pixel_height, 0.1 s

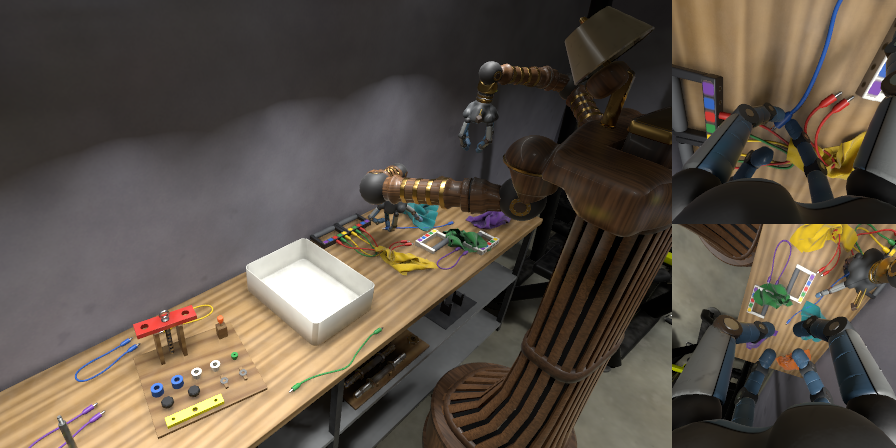R 582 683 1677, 0 100 0, -41 0 91, 44, tips 0 -32 178, 31 0 179, 0 31 178, -32 0 179. L 297 1103 1712, 0 100 10, 98 -2 22, 163, tips 0 148 155, 12 0 177, 0 -34 132, -16 0 178. Base. Camera 1170, 3 54 84, 100 -5 0

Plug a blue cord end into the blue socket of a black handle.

R473145486500500500501t500500500i500500500m500500500r500500500 L379230069505529500499t500500500i489500494m500500500r511500494
